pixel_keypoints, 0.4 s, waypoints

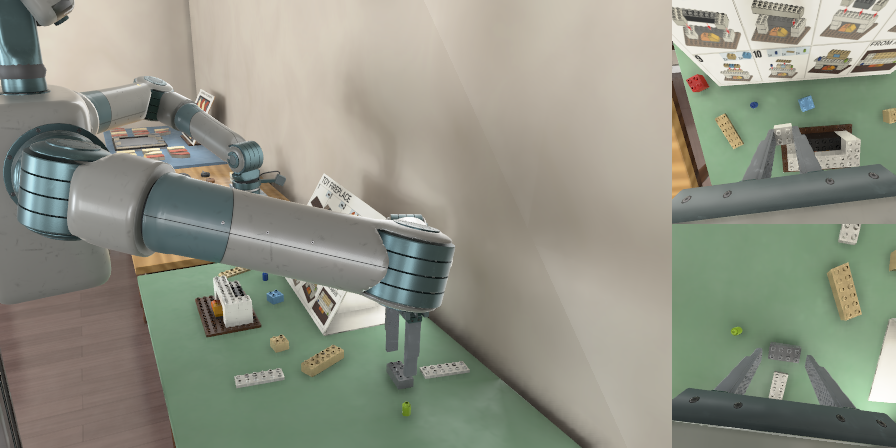R 127 261 1117, 0 94 33, -29 -32 90, 79. L -216 82 1456, 1 94 34, 42 31 -86, 30. Base. Camera 675, 0 -94 -34

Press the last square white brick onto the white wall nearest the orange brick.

R565615500 L393489477397558486396554469
